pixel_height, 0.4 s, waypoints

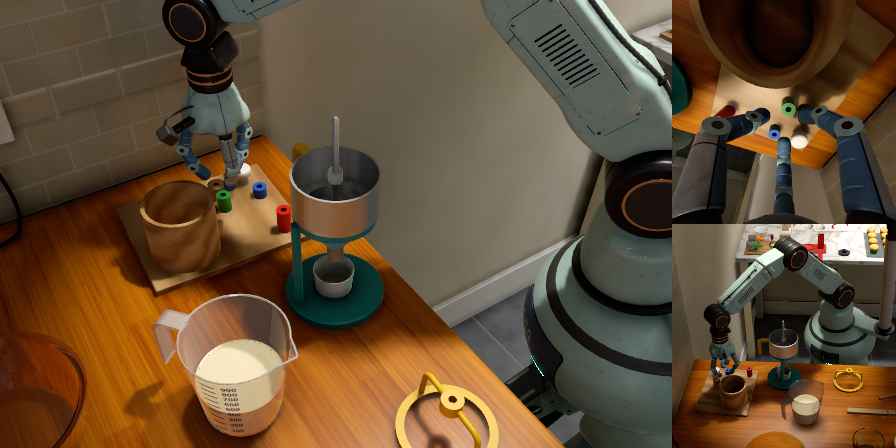R -164 626 803, 0 100 -1, -43 1 90, 37, tips 0 -27 147, 23 13 147, -23 13 147. Base. Camera 713, 0 67 74, 100 0 0

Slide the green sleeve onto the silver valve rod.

R220177071500503500499i500500499m500500499 B500500500
